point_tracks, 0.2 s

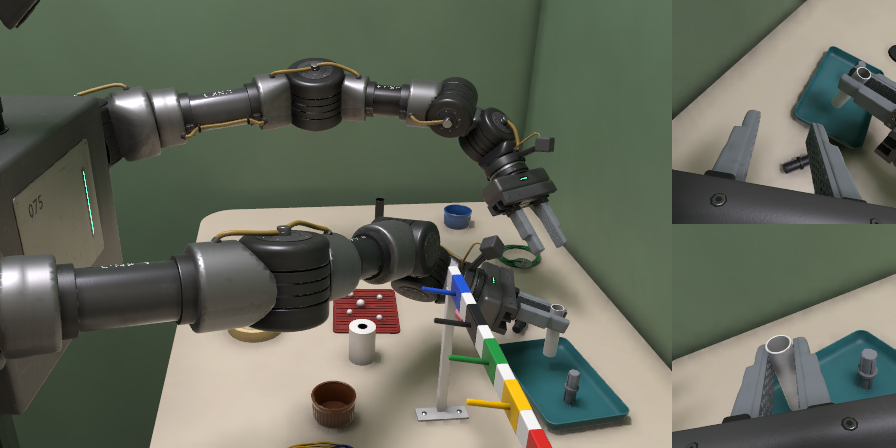R 318 136 956, 94 33 -4, -18 42 -89, 17. L 338 29 1063, 39 86 -33, -86 21 -46, 40. Base. Camera 619, 1 -90 -43
0: (477.2, 289.9, 0.961)
1: (555.2, 310.9, 0.973)
2: (558.2, 325.0, 0.940)
10: (510.7, 178.3, 1.102)
11: (532.8, 245.7, 1.049)
12: (559.7, 237.1, 1.077)
base: (0.000, 0.000, 0.000)

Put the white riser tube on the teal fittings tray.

0: (476.5, 295.6, 0.964)
1: (555.0, 319.4, 0.968)
2: (556.5, 327.1, 0.950)
10: (510.6, 178.3, 1.102)
11: (532.8, 245.8, 1.049)
12: (559.7, 237.1, 1.076)
